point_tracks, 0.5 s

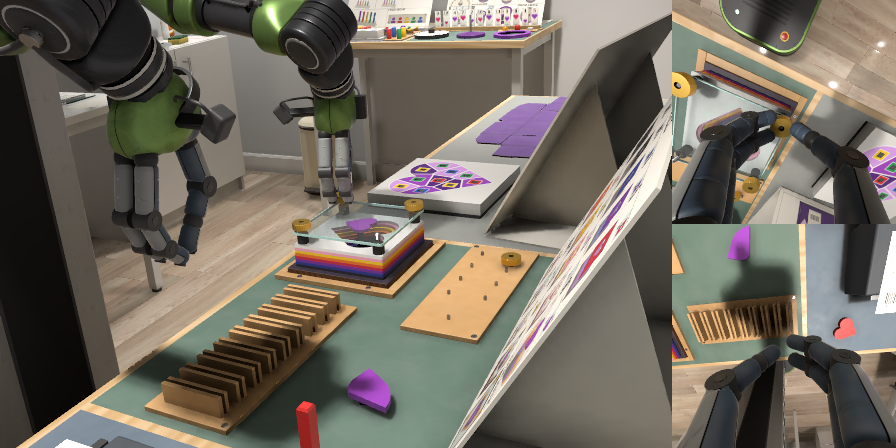R -141 16 669, 9 93 36, -49 35 -80, 7, tips 0 -13 145, 12 11 146, -12 11 146. L 8 -49 1061, 7 94 34, 18 -34 92, 14, tips 0 15 144, 12 -16 146, -12 -16 146. Base. Camera 414, -8 -93 -36
0: (153.0, 109.1, 0.626)
1: (186.1, 236.0, 0.679)
2: (166.4, 247.1, 0.658)
3: (0.000, -0.013, 0.145)
4: (0.012, 0.011, 0.146)
5: (-0.012, 0.011, 0.146)
10: (334.6, 104.4, 1.020)
11: (343.0, 185.0, 1.076)
12: (338.8, 192.3, 1.045)
13: (0.000, 0.015, 0.144)
14: (0.012, -0.016, 0.146)
15: (-0.012, -0.016, 0.146)
base: (0.000, 0.000, 0.000)

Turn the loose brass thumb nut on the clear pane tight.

0: (153.0, 108.8, 0.626)
1: (186.2, 235.6, 0.680)
2: (166.4, 246.8, 0.658)
3: (0.000, -0.012, 0.145)
4: (0.012, 0.010, 0.146)
5: (-0.012, 0.010, 0.146)
10: (340.2, 104.1, 1.014)
11: (349.4, 187.4, 1.060)
12: (335.2, 188.4, 1.057)
13: (0.000, 0.003, 0.139)
14: (0.012, -0.003, 0.141)
15: (-0.012, -0.004, 0.142)
